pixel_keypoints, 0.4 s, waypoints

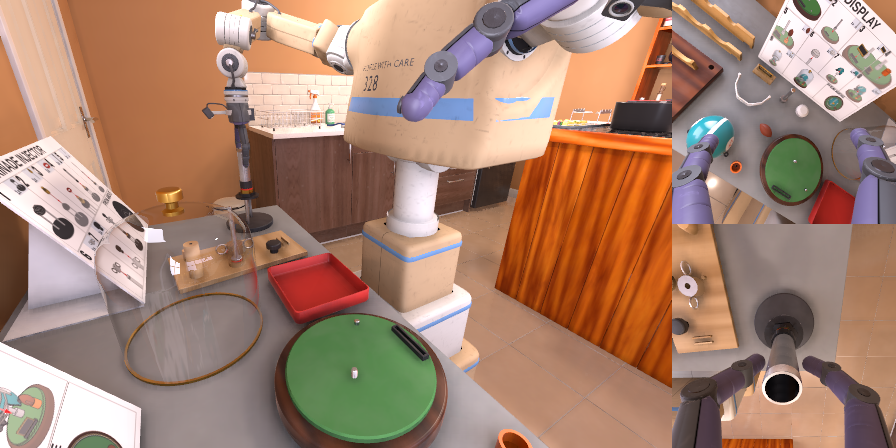R -256 -178 847, 0 92 38, -44 -34 83, 36, tips 0 -27 146, 0 26 147. L 111 -37 155, -47 88 4, -85 -46 25, 126, tips 0 75 146, 0 -74 147. Base. Camera 1139, 1 -92 -39

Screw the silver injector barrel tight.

R402334500408404513406401487t500511498i500482496 B500500500
